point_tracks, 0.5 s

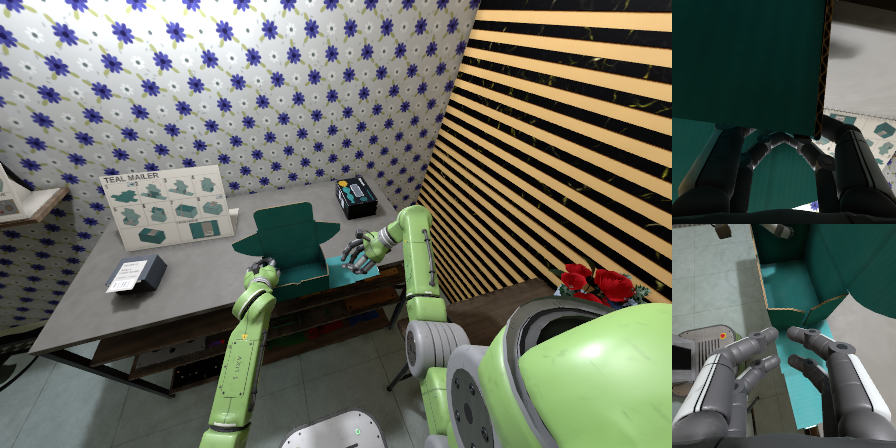R 42 129 730, -67 55 51, -7 -73 68, 9, tips 19 -13 146, 18 11 146, -18 12 146, -18 -13 146. L -239 144 753, -22 -18 96, -94 31 -15, 4, tips 18 15 146, 18 -5 143, -18 -4 146, -18 6 146. Base. Camera 1521, 0 -72 -70
0: (375.7, 244.1, 0.669)
1: (348.3, 266.2, 0.721)
2: (347.3, 258.7, 0.740)
3: (0.019, -0.013, 0.146)
4: (0.018, 0.011, 0.146)
5: (-0.018, 0.012, 0.146)
6: (-0.018, -0.013, 0.146)
10: (260.3, 281.0, 0.638)
11: (260.4, 266.9, 0.751)
12: (267.6, 264.5, 0.755)
13: (0.018, 0.015, 0.146)
14: (0.018, -0.005, 0.143)
15: (-0.018, -0.004, 0.146)
16: (-0.018, 0.006, 0.146)
base: (0.000, 0.000, 0.000)

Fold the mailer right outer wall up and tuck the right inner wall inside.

0: (396.9, 274.4, 0.689)
1: (362.5, 284.2, 0.741)
2: (363.3, 276.9, 0.760)
3: (0.019, -0.012, 0.146)
4: (0.018, 0.012, 0.146)
6: (-0.018, -0.012, 0.146)
10: (261.5, 283.8, 0.650)
11: (262.3, 270.8, 0.764)
12: (268.1, 268.7, 0.767)
13: (0.018, 0.001, 0.140)
14: (0.018, 0.007, 0.136)
15: (-0.018, 0.020, 0.133)
16: (-0.018, -0.017, 0.134)
